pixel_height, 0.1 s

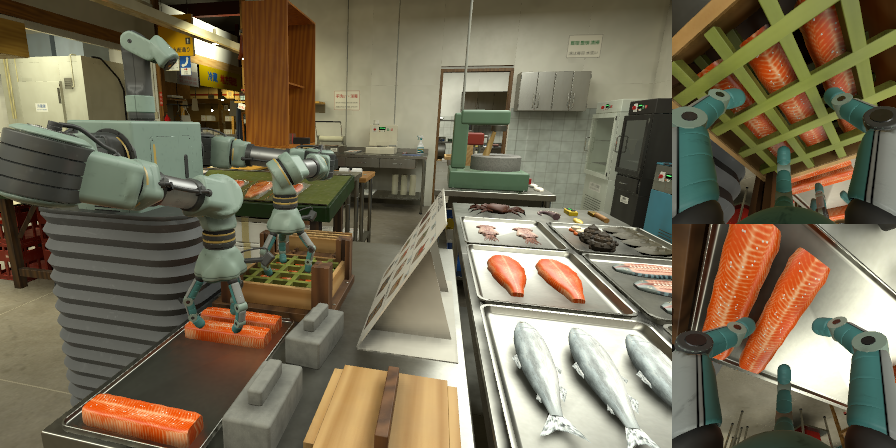R -215 372 729, 0 100 0, -23 0 -97, 70, tips 0 -43 147, 37 21 146, -37 22 146. L -120 347 973, 0 100 0, 97 0 -24, 94, tips 0 56 147, 47 -27 146, -47 -27 146. Base. Camera 427, 0 24 97, 100 -1 0

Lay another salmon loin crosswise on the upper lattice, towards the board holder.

R222325039500500500501t500500500i500500500m500500500 L286264080500500500501t500500500i500500500m500500500 B500500500
